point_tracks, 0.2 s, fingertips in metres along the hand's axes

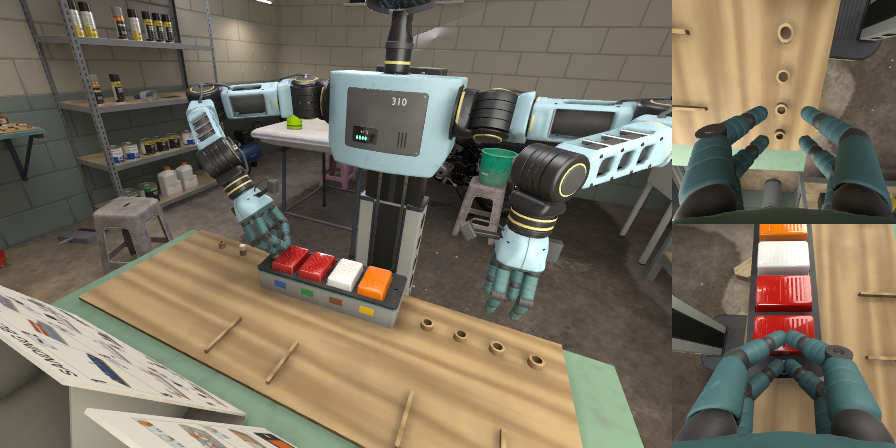R -125 46 694, 53 83 17, -38 42 -83, 0, tips 18 -4 131, 19 8 131, -19 7 132, -19 -7 132. L 278 126 527, -4 89 46, 38 -41 83, 34, tips 19 25 131, 19 -25 131, -19 -25 131, -19 25 131. Base. Camera 464, 4 -88 -47
0: (246.4, 197.9, 0.673)
1: (280.5, 241.7, 0.702)
2: (275.7, 246.0, 0.685)
3 thumb: (0.018, -0.004, 0.131)
4 index: (0.019, 0.008, 0.131)
5 middle: (-0.019, 0.007, 0.132)
6 ring: (-0.019, -0.007, 0.132)
10: (523.6, 235.8, 0.472)
11: (500.1, 288.6, 0.549)
12: (501.8, 308.3, 0.505)
13 thumb: (0.019, 0.025, 0.131)
14 index: (0.019, -0.025, 0.131)
15 middle: (-0.019, -0.025, 0.131)
16 ring: (-0.019, 0.025, 0.131)
base: (0.000, 0.000, 0.000)

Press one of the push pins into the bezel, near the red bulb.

0: (244.5, 192.7, 0.669)
1: (280.3, 235.7, 0.703)
2: (272.9, 242.2, 0.677)
3 thumb: (0.018, -0.016, 0.131)
4 index: (0.019, 0.016, 0.131)
5 middle: (-0.019, 0.014, 0.131)
6 ring: (-0.019, -0.014, 0.131)
10: (522.9, 235.7, 0.471)
11: (499.5, 288.5, 0.549)
12: (501.2, 308.2, 0.504)
15 middle: (-0.019, -0.026, 0.131)
